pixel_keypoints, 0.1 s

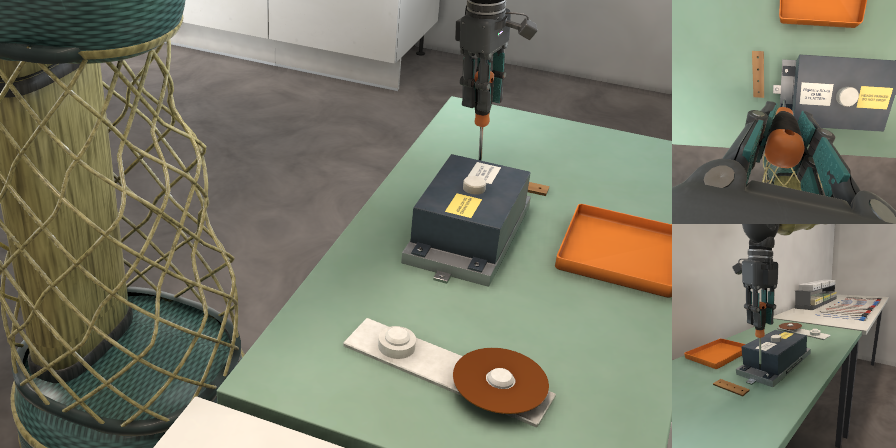R 255 -225 1604, 5 85 53, -60 45 -66, 30. Camera 1701, 3 -84 -54

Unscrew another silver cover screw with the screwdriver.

R649207499657302493638311504
